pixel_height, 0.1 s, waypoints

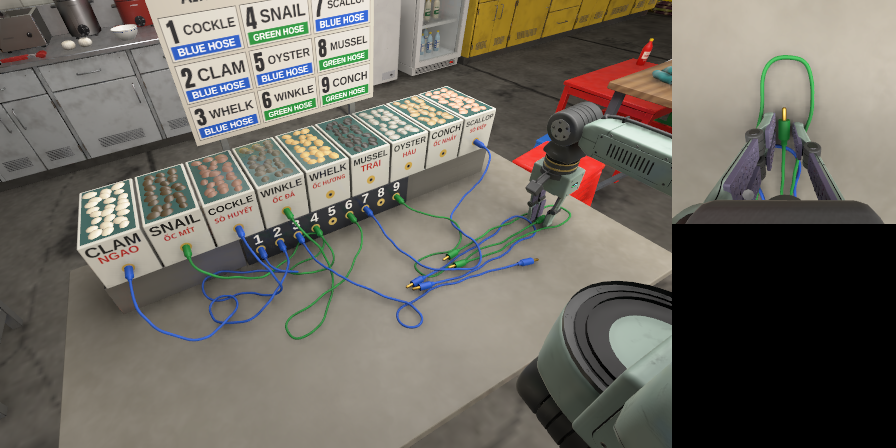R 459 587 654, 9 99 5, 52 0 -86, 22. Base. Camera 608, -4 67 75, 100 6 0

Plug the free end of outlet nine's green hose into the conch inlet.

R538217020500500500500 B500500500
